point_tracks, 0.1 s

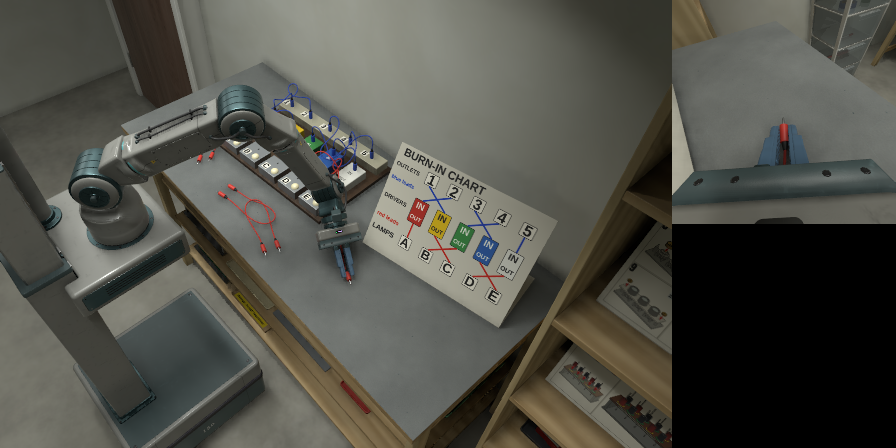R 29 126 1413, 24 97 -6, -96 22 -18, 11. Base. Camera 1164, -1 -66 -75
0: (335.3, 226.5, 1.421)
1: (351.9, 269.7, 1.416)
2: (340.6, 272.5, 1.410)
base: (0.000, 0.000, 0.000)

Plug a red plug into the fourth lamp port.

0: (335.0, 223.2, 1.414)
1: (349.6, 267.1, 1.408)
2: (342.2, 268.9, 1.405)
